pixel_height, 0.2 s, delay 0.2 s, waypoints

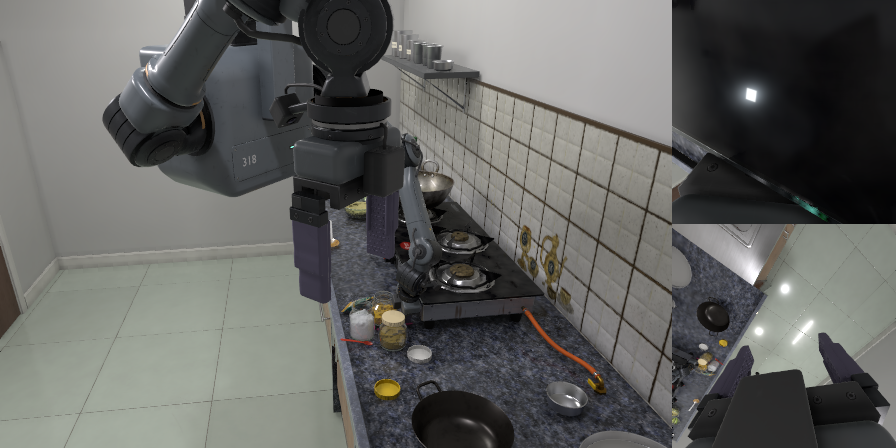R 10 221 432, 0 100 0, -60 0 -80, 94. L 199 888 1355, 0 92 39, 14 39 -91, 0. Base. Camera 903, -1 39 92, 100 2 0

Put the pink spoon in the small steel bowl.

L406319015491503499500 B500500500
